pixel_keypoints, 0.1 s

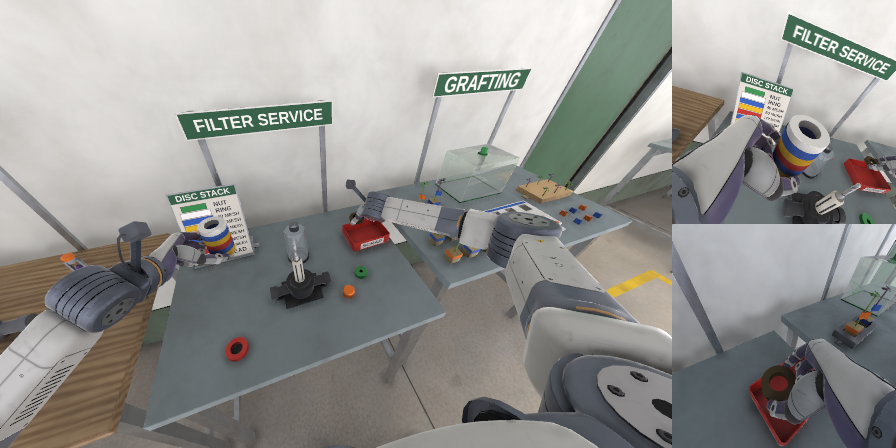R 83 -24 843, -41 46 78, 58 -53 62, 32, tips 15 14 124, 16 78 125, 6 45 62, -10 42 56, -22 42 51. L -273 56 522, 63 10 77, 63 51 -58, 29, tips 14 -15 124, 16 -78 126, 5 -40 64, -10 -42 57, -22 -41 51. Base. Camera 649, 0 -76 -65

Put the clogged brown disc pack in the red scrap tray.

R539470540521497545527490532t502518498i501482497m500500500r500500500l501499501 L319533499386541508381529491t502477495i502525495m500500500r500500500l500500500 B500500500
